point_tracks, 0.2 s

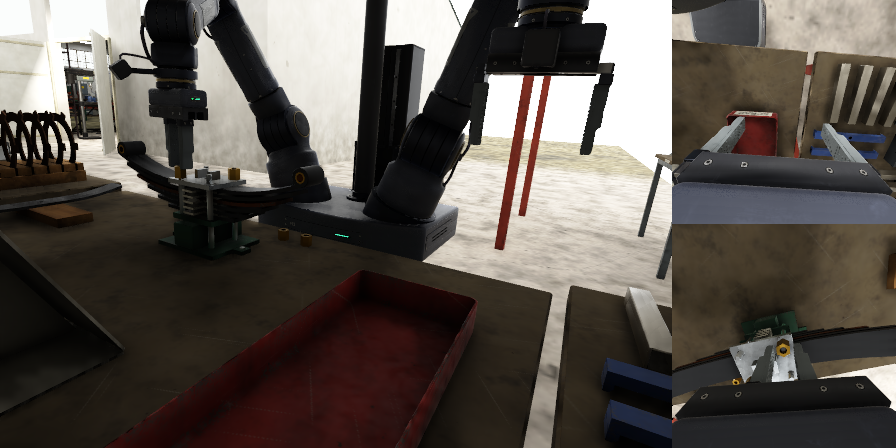R -275 -111 712, -5 96 27, -77 -21 60, 27. L 229 -101 480, -5 96 28, 85 19 -49, 110. Base. Camera 258, 5 -96 -28
0: (175.7, 88.8, 0.680)
1: (186.8, 161.7, 0.698)
2: (172.5, 158.5, 0.727)
10: (547.1, 28.2, 0.446)
11: (590.5, 143.2, 0.448)
12: (471.8, 133.9, 0.512)
base: (0.000, 0.000, 0.000)

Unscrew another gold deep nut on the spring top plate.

0: (175.3, 89.1, 0.677)
1: (183.2, 162.5, 0.691)
2: (175.3, 159.0, 0.728)
